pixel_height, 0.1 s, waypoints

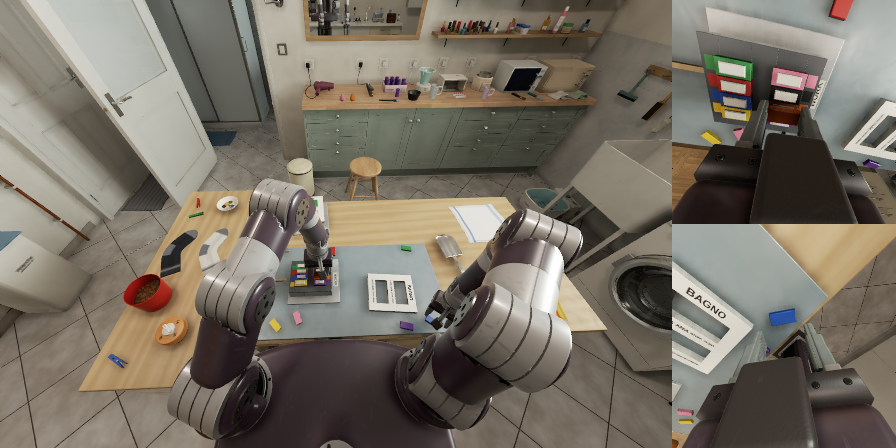R 341 778 250, 0 100 1, 80 0 -60, 56. L -62 758 410, -1 100 0, 100 1 4, 44. Base. Camera 856, 0 76 65, 100 0 0

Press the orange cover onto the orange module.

R437316078500499500500 L319272090500500500488 B500500500
